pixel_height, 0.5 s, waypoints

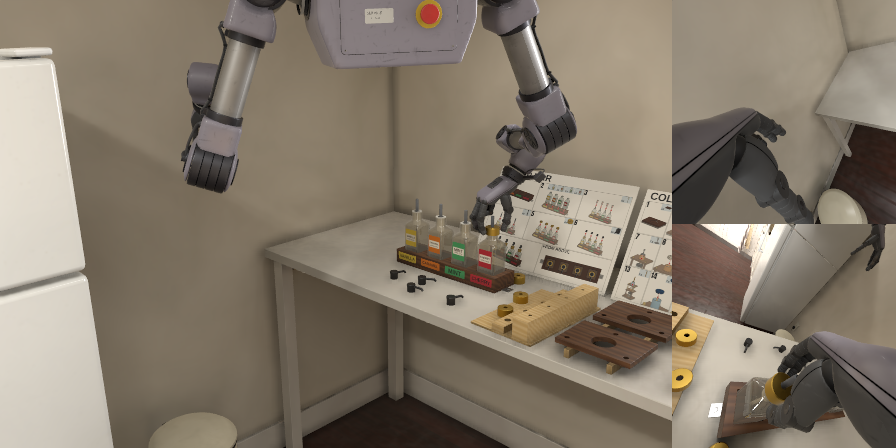R 402 539 1700, 0 100 1, -98 1 -20, 44, tips 15 17 124, 23 76 126, 5 76 125, -11 40 66, -27 38 60. L -307 307 1643, 0 100 0, 18 0 -98, 96, tips 15 12 123, 26 -105 124, 5 -106 125, -16 -106 122, -40 -102 103. Base. Camera 703, -1 29 96, 100 4 0

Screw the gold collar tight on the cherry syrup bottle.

R491227165499462500500t500500500i500500500m500499500r500500500l500500500 L217155396500500500500t500500500 B500500500
